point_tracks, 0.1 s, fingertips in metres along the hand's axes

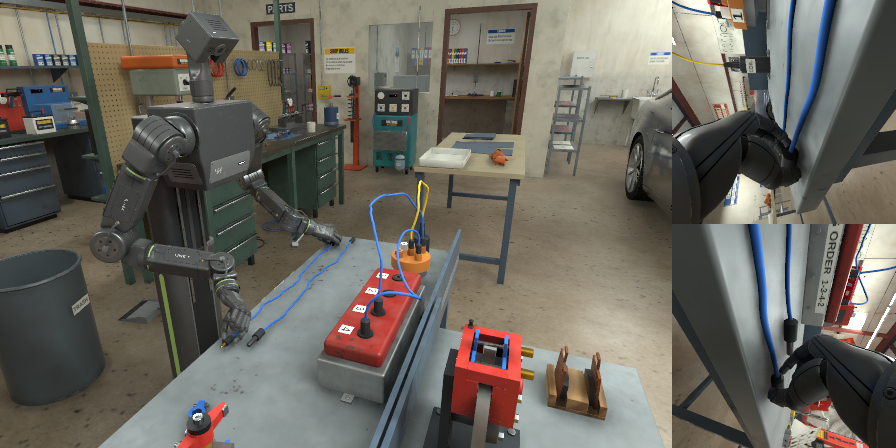R -267 287 1067, -25 86 -45, 92 7 -38, 12, tips 13 23 105, 13 58 105, 5 37 63, -8 34 56, -18 33 50. L -12 70 1635, 36 40 84, -92 0 40, 26, tips 13 -20 104, 20 -60 105, 5 -58 105, -8 -34 55, -18 -32 50. Base. Camera 647, -2 -94 -35
0: (245.7, 292.3, 1.120)
1: (224.0, 335.4, 1.073)
2: (234.4, 337.7, 1.060)
3 thumb: (0.013, 0.023, 0.105)
4 index: (0.013, 0.058, 0.105)
5 middle: (0.005, 0.037, 0.063)
6 ring: (-0.008, 0.034, 0.056)
7 little: (-0.018, 0.033, 0.050)
10: (319.6, 228.9, 1.535)
11: (326.4, 241.0, 1.645)
12: (337.3, 241.2, 1.626)
13 thumb: (0.013, -0.020, 0.104)
14 index: (0.020, -0.060, 0.105)
15 middle: (0.005, -0.058, 0.105)
16 ring: (-0.008, -0.034, 0.055)
17 little: (-0.018, -0.032, 0.050)
base: (0.000, 0.000, 0.000)

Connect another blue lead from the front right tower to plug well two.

0: (246.1, 292.8, 1.120)
1: (225.2, 336.1, 1.072)
2: (233.9, 337.9, 1.061)
3 thumb: (0.013, 0.027, 0.105)
4 index: (0.013, 0.055, 0.105)
5 middle: (0.006, 0.037, 0.063)
6 ring: (-0.009, 0.034, 0.056)
7 little: (-0.017, 0.032, 0.050)
10: (319.6, 229.0, 1.535)
11: (327.3, 241.1, 1.643)
12: (336.4, 241.3, 1.628)
13 thumb: (0.013, -0.023, 0.104)
14 index: (0.020, -0.056, 0.105)
15 middle: (0.005, -0.053, 0.105)
